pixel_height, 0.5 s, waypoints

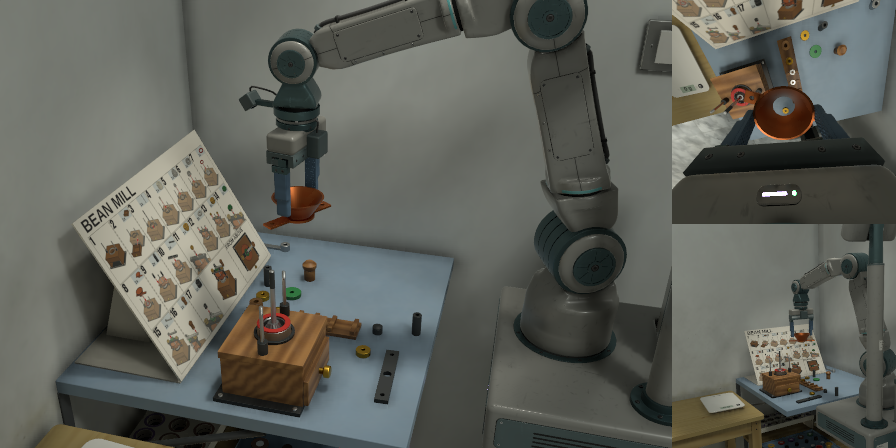R -57 501 1074, 0 100 1, 43 0 90, 83. Camera 767, 0 46 89, 100 -1 0

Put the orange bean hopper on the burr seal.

R277225263501459500490
